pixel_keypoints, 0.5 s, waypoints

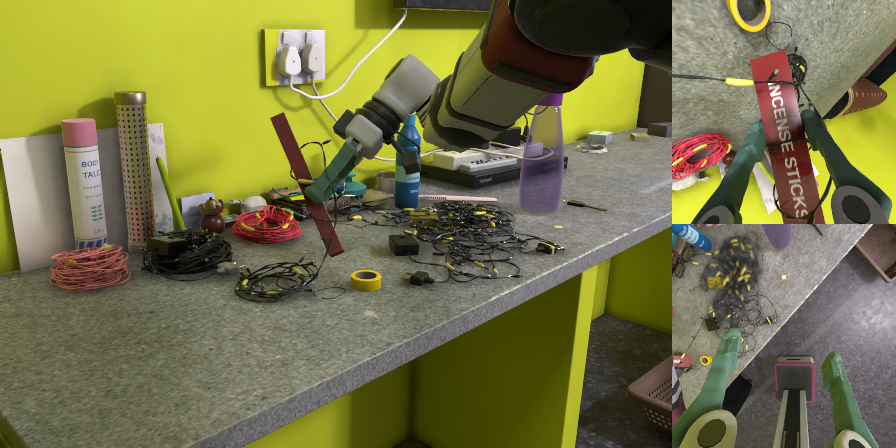R 450 -245 971, -11 86 49, 92 27 -27, 100. L -23 -45 946, -63 78 -2, -8 -9 -99, 43. Camera 355, 0 -96 -29

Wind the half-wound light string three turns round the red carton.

R824138499755246499838269499 L526348502481449514494460501
